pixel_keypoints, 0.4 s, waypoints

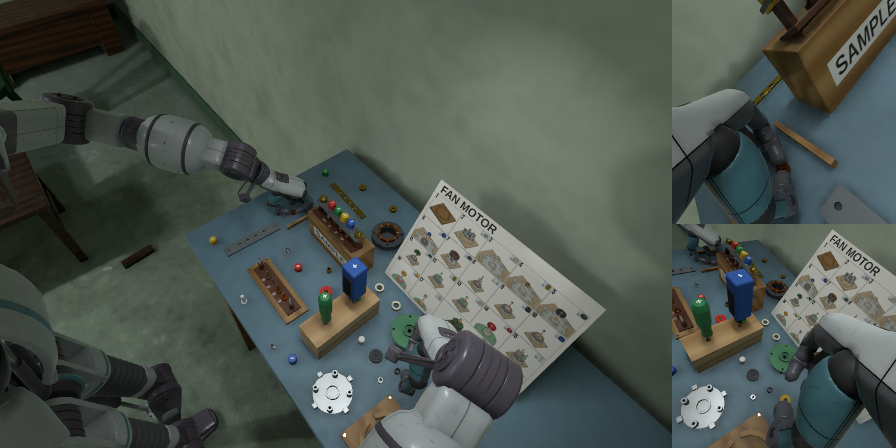R 129 256 777, -28 67 69, 31 -62 73, 15, tips 24 33 133, 26 83 135, 8 54 93. L -126 -35 1302, 5 61 79, -98 19 -8, 2, tips 24 -41 133, 27 -72 135, 9 -54 89. Base. Camera 999, -2 -62 -79

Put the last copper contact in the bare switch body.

R600661500569726497572697502t500499500i500500500m501500500 L450432479454474481458473480t501496499i501504499m500500494 B500500500
